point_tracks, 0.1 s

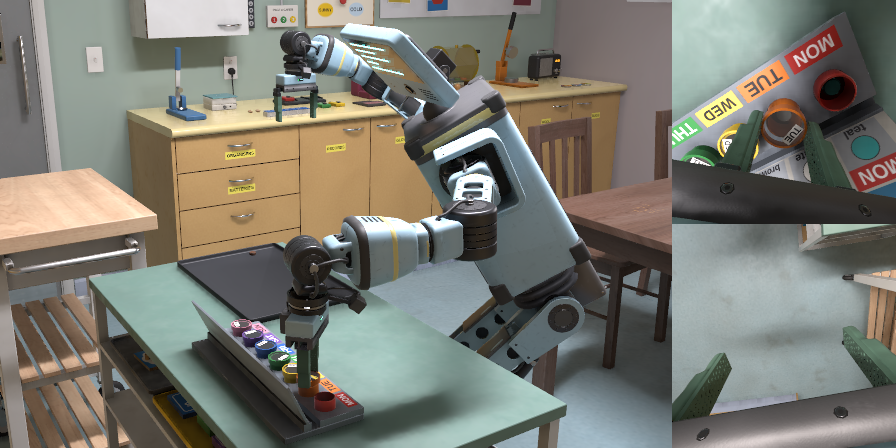R -117 -317 2282, -1 96 29, -80 17 -57, 110. L -48 259 1346, 0 96 29, -23 28 -93, 41. Base. Camera 702, 0 -96 -29
0: (294.9, 73.2, 2.247)
1: (313.4, 112.7, 2.320)
2: (276.5, 116.7, 2.245)
10: (306.7, 308.5, 1.312)
11: (302.5, 381.0, 1.318)
12: (311.9, 364.9, 1.374)
base: (0.000, 0.000, 0.000)

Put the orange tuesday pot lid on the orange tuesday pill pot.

0: (295.0, 73.2, 2.248)
1: (313.5, 112.7, 2.320)
2: (276.6, 116.7, 2.245)
10: (306.9, 311.8, 1.313)
11: (303.0, 383.4, 1.322)
12: (311.5, 368.7, 1.373)
